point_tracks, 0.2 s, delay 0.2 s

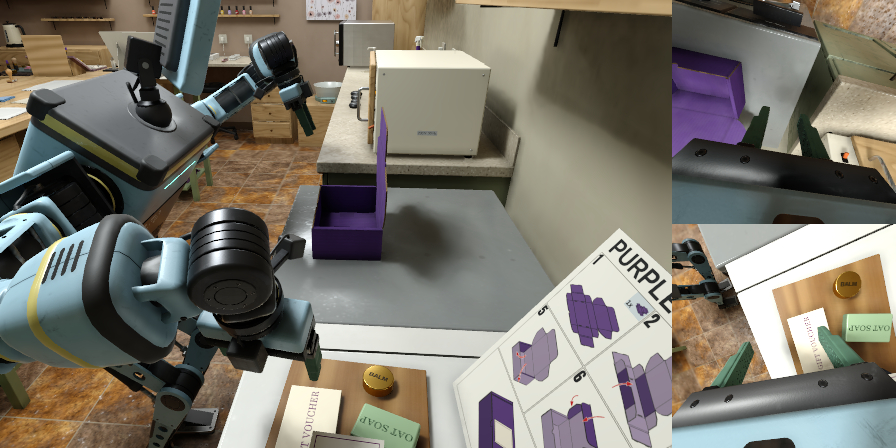R -76 171 515, 8 67 74, 98 10 -19, 90. L -70 -254 1110, 38 83 41, 7 -47 88, 40. Base. Camera 491, 0 -88 -48
0: (252.4, 311.7, 0.426)
1: (232.7, 353.8, 0.526)
2: (317.1, 368.9, 0.504)
10: (289.8, 84.0, 1.061)
11: (310.2, 124.6, 1.136)
12: (307.2, 130.7, 1.083)
base: (0.000, 0.000, 0.000)

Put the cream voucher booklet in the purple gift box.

0: (252.6, 311.9, 0.426)
1: (232.9, 353.9, 0.526)
2: (317.2, 369.1, 0.504)
10: (289.9, 84.1, 1.060)
11: (310.3, 124.7, 1.136)
12: (307.3, 130.7, 1.083)
base: (0.004, -0.046, 0.073)
